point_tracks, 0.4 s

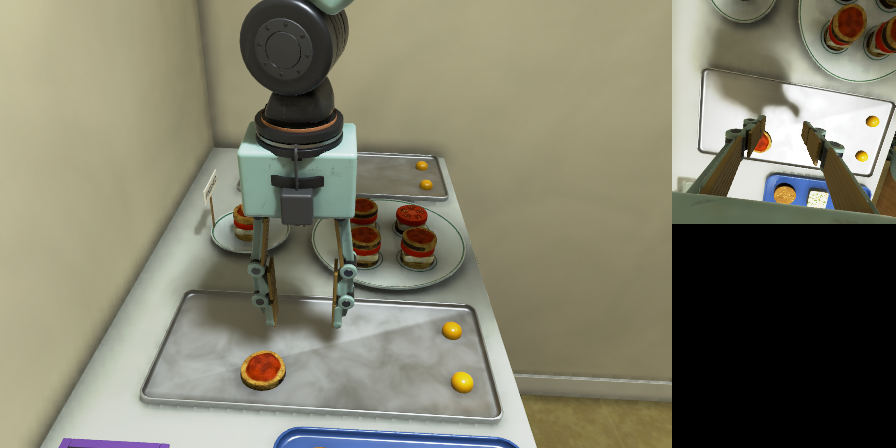R -41 107 651, -2 82 57, 100 2 0, 72. Camera 521, 3 -83 -55
0: (301.3, 230.0, 0.583)
1: (268.2, 304.3, 0.651)
2: (338.6, 305.9, 0.651)

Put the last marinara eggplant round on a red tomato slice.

0: (256.2, 269.9, 0.551)
1: (224.5, 344.4, 0.617)
2: (298.8, 346.8, 0.618)
